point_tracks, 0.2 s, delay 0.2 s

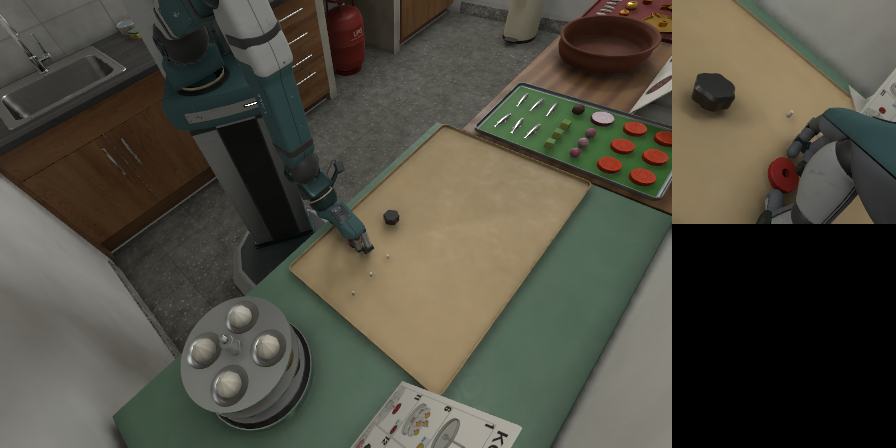R 49 47 847, 20 56 80, 62 56 -55, 27, tips 16 18 106, 16 76 108, 6 43 75. Camera 705, -14 -60 -79
0: (346.3, 213.9, 0.751)
1: (348.8, 236.7, 0.860)
2: (361.1, 248.0, 0.834)
3: (0.016, 0.018, 0.106)
4: (0.016, 0.076, 0.108)
5: (0.006, 0.043, 0.075)

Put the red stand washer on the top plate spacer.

0: (346.5, 214.5, 0.753)
1: (349.8, 238.0, 0.860)
2: (360.4, 247.8, 0.838)
3: (0.017, 0.022, 0.106)
4: (0.017, 0.071, 0.108)
5: (0.006, 0.044, 0.074)
